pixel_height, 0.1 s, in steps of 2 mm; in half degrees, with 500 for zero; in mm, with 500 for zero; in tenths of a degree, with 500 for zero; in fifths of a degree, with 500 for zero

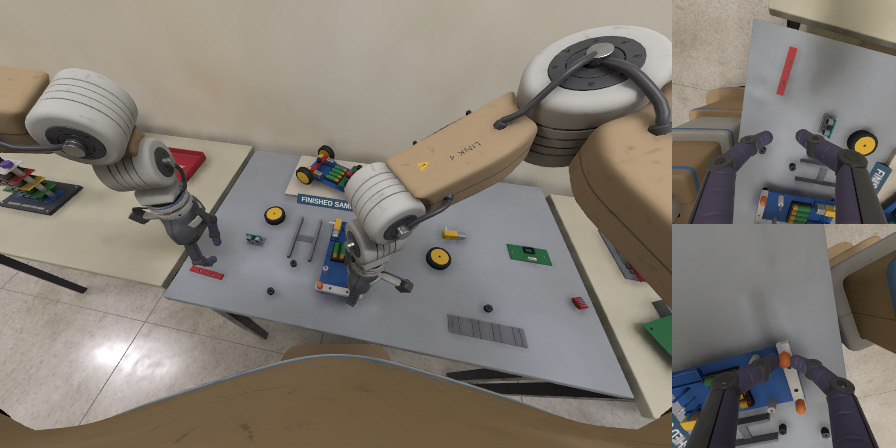R 54 511 181, -1 100 2, -50 1 -87, 9, tips 0 -12 145, 0 14 146. L -267 441 245, 0 100 1, -7 -1 100, 26, tips 0 22 146, 0 -21 147. Base. Head 0 54. Camera 1376, 0 81 58, 100 0 0

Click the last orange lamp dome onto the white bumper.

R358289431500500500491t500516493i500478489 L213248467500500500499t500500501i500500500 B500500500 E501500
